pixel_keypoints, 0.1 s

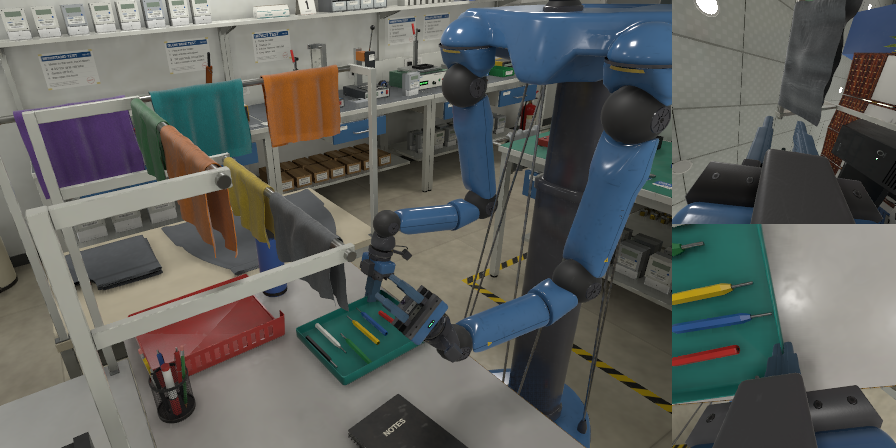R 100 208 1394, -17 94 30, -55 -35 76, 3. L 98 121 873, -64 -55 -54, -63 78 -5, 31. Base. Camera 834, -5 -89 -45

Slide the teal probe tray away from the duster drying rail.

R539545514533602518530599513 L589642500 B500500500
